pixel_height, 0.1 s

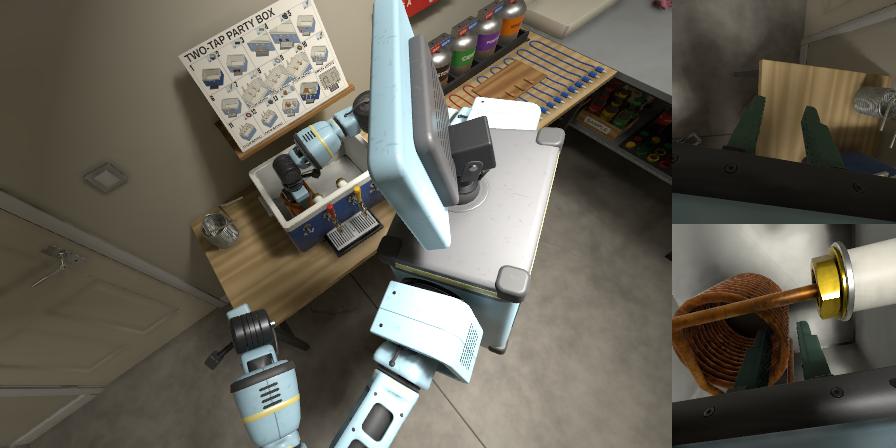R -280 951 607, -2 100 3, 55 4 -83, 26. L -362 772 124, -48 87 14, -41 -36 84, 38. Base. Camera 1079, -14 87 46, 99 16 0

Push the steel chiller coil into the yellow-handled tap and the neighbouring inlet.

R299196166499500500500 L242330308 B500500500
